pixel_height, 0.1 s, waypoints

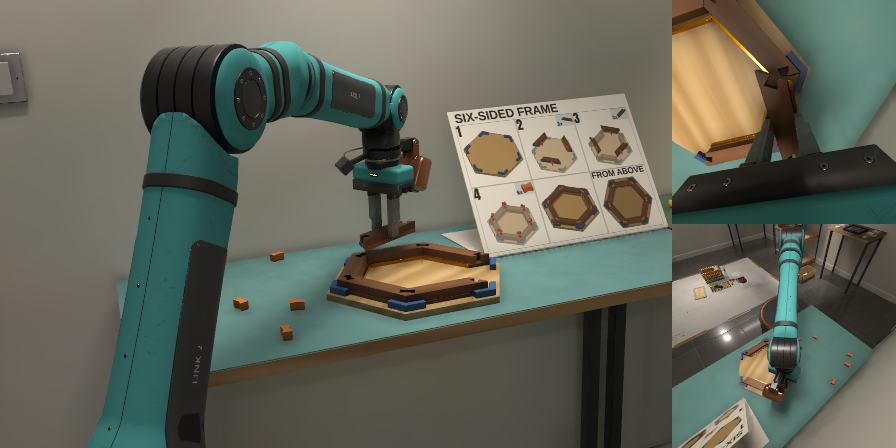R 68 381 1351, -1 100 0, -73 -1 69, 29. Camera 455, -2 26 96, 100 6 0

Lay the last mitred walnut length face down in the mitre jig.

R420233074499475499472
